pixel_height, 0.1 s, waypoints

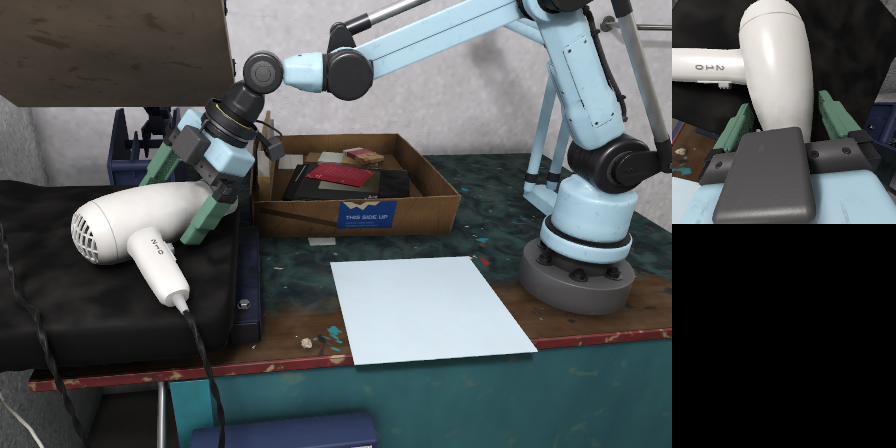R -205 276 578, -57 81 -11, -67 -39 63, 94. Camera 421, 1 45 89, 100 -3 0

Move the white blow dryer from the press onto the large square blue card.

R166210144500500500458
